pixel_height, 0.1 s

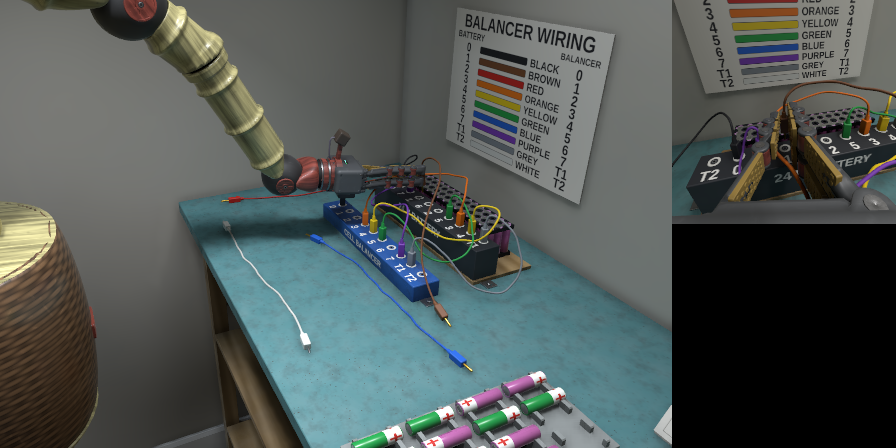R 161 447 1108, 97 9 24, 24 2 -97, 11. Base. Camera 576, 0 45 89, 100 0 0

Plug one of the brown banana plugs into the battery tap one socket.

R412172128499500503489 B500500500
